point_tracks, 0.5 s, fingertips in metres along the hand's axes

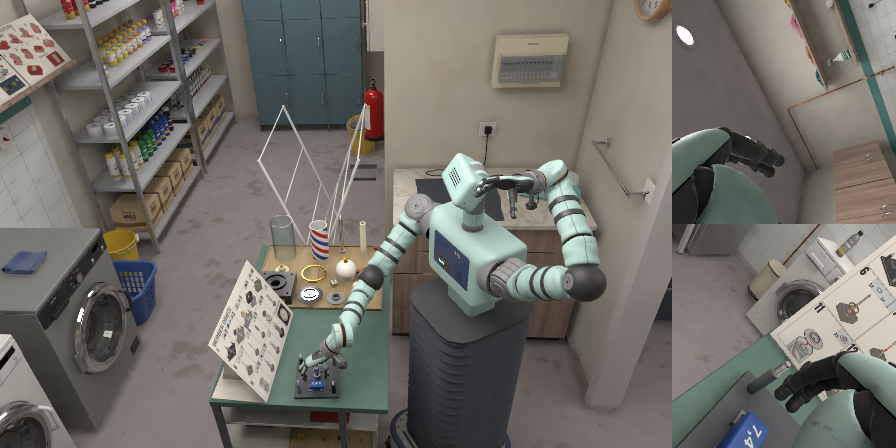R -67 506 1752, 6 82 57, -100 5 3, 56, tips 13 5 105, 20 74 105, 6 74 105. L 387 -48 1276, -49 67 -55, 83 54 -8, 81, tips 13 10 103, 18 -89 104, 3 -90 105. Base. Camera 2340, -6 -82 -57
0: (311.8, 350.8, 1.684)
1: (326.2, 375.1, 1.751)
2: (303.3, 375.9, 1.753)
3 thumb: (0.013, 0.005, 0.105)
4 index: (0.020, 0.074, 0.105)
5 middle: (0.006, 0.074, 0.105)
10: (510.6, 172.3, 1.341)
11: (513.1, 214.5, 1.271)
12: (477.2, 192.0, 1.280)
13 thumb: (0.013, 0.010, 0.103)
14 index: (0.018, -0.089, 0.104)
15 middle: (0.003, -0.090, 0.105)
base: (0.000, 0.000, 0.000)

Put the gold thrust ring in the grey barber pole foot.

0: (311.1, 344.9, 1.667)
1: (325.6, 369.6, 1.734)
2: (302.5, 370.4, 1.737)
10: (510.7, 172.4, 1.341)
11: (513.2, 214.6, 1.271)
12: (477.3, 192.0, 1.280)
